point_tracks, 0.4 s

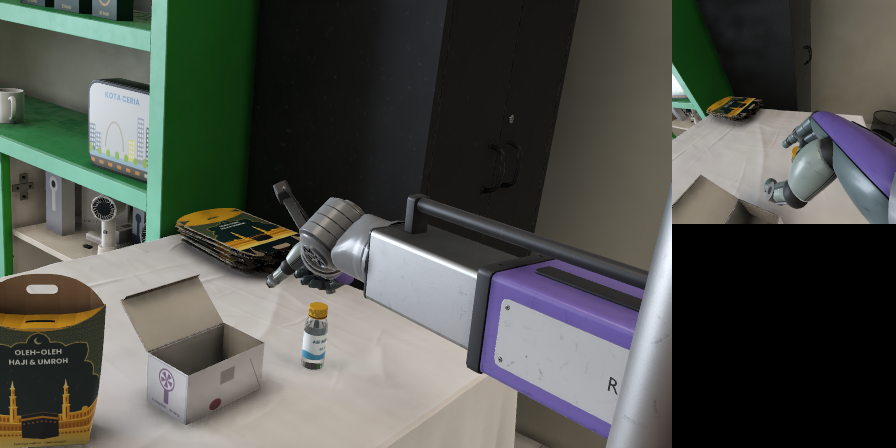R -66 74 1080, -63 48 61, 61 -19 77, 29, tips 15 15 122, 15 81 123, 6 36 87, -8 31 78, -18 32 70. Camera 580, 10 -95 -31
0: (342.0, 235.0, 1.006)
1: (277.8, 278.1, 1.061)
2: (300.1, 270.0, 1.099)
3: (0.015, 0.015, 0.122)
4: (0.015, 0.081, 0.123)
5: (0.006, 0.036, 0.087)
6: (-0.008, 0.031, 0.078)
7: (-0.018, 0.032, 0.070)

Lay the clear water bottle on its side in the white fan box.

0: (404.9, 245.1, 1.026)
1: (336.9, 286.8, 1.078)
2: (358.6, 277.6, 1.120)
3: (0.015, 0.011, 0.122)
4: (0.015, 0.084, 0.123)
5: (0.006, 0.036, 0.086)
6: (-0.009, 0.031, 0.077)
7: (-0.017, 0.033, 0.071)
